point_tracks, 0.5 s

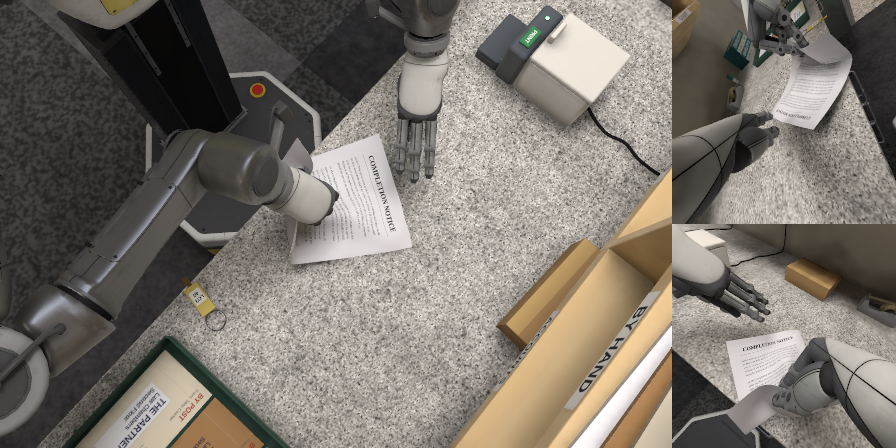R -49 -66 892, -16 -21 96, 81 53 25, 0, tips 17 43 135, 19 56 136, 7 49 68, -12 47 60. L 144 -188 939, 27 13 95, 19 -98 8, 40, tips 30 -105 101, 29 -155 104, 4 -166 110, -19 -157 105. Camera 953, -1 -23 -97
0: (313.4, 194.1, 0.776)
1: (299.4, 178.7, 0.890)
2: (309.7, 185.4, 0.894)
3: (0.017, 0.043, 0.135)
4: (0.019, 0.056, 0.136)
5: (0.007, 0.049, 0.068)
6: (-0.012, 0.047, 0.060)
10: (409.7, 86.6, 0.825)
11: (422.8, 95.7, 0.942)
12: (416.7, 129.6, 0.937)
13: (0.030, -0.105, 0.101)
14: (0.029, -0.155, 0.104)
15: (0.004, -0.166, 0.110)
16: (-0.019, -0.157, 0.105)

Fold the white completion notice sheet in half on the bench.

0: (312.0, 192.0, 0.775)
1: (299.8, 178.0, 0.889)
2: (309.4, 186.2, 0.894)
3: (0.019, 0.057, 0.130)
4: (0.020, 0.043, 0.131)
5: (0.007, 0.048, 0.068)
10: (409.7, 86.7, 0.825)
11: (422.8, 95.8, 0.942)
12: (416.7, 129.6, 0.937)
13: (0.031, -0.105, 0.101)
14: (0.029, -0.155, 0.105)
15: (0.004, -0.165, 0.111)
